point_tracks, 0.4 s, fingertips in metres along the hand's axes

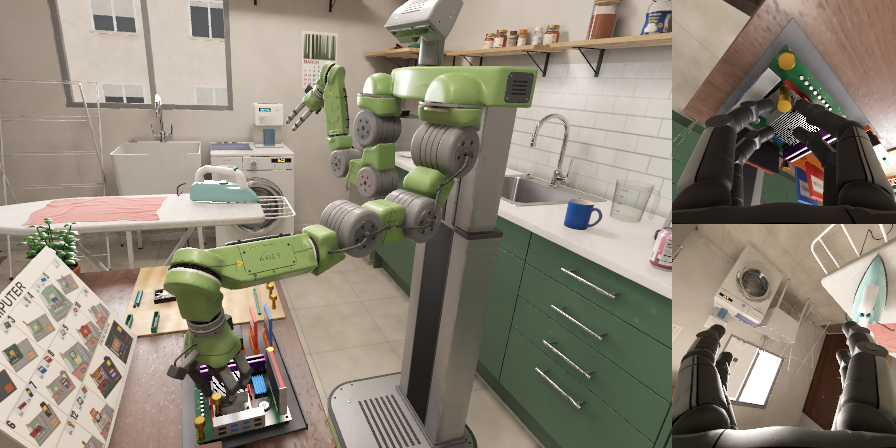R -130 -430 1600, -47 34 81, -56 59 -58, 126, tips 18 -74 147, 18 74 147, -18 74 147, -18 -74 147. L -208 299 736, 3 87 48, -90 -19 40, 23, tips 19 20 147, 18 -19 147, -18 -19 146, -18 19 146. Base. Camera 1381, 4 -94 -34
0: (315.4, 97.0, 1.503)
1: (313.2, 107.2, 1.642)
2: (291.0, 123.3, 1.558)
3 thumb: (0.018, -0.074, 0.147)
4 index: (0.018, 0.074, 0.147)
5 middle: (-0.018, 0.074, 0.147)
6 ring: (-0.018, -0.074, 0.147)
10: (210.1, 337.9, 0.678)
11: (212.9, 381.9, 0.745)
12: (231.1, 390.2, 0.728)
13 thumb: (0.019, 0.020, 0.147)
14 index: (0.018, -0.019, 0.147)
15 middle: (-0.018, -0.019, 0.146)
16 ring: (-0.018, 0.019, 0.146)
base: (0.000, 0.000, 0.000)

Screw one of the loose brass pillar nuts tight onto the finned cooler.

0: (315.2, 97.0, 1.502)
1: (313.1, 107.2, 1.642)
2: (290.8, 123.3, 1.558)
10: (210.0, 339.0, 0.679)
11: (212.9, 382.8, 0.746)
12: (230.7, 390.9, 0.729)
13 thumb: (0.019, 0.018, 0.147)
14 index: (0.018, -0.017, 0.147)
15 middle: (-0.018, -0.017, 0.147)
16 ring: (-0.018, 0.018, 0.146)
